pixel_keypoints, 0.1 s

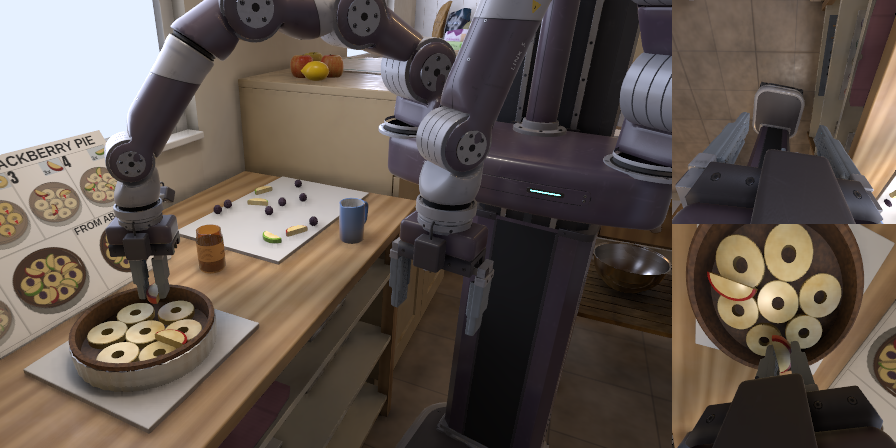R -299 106 785, -1 90 43, -100 2 -7, 21. L 129 109 624, 0 91 42, -81 -25 53, 94. Base. Camera 502, 0 -91 -42

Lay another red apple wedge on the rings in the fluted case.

R306506506330603506308604506 L606499500559602500639647500 B500500500
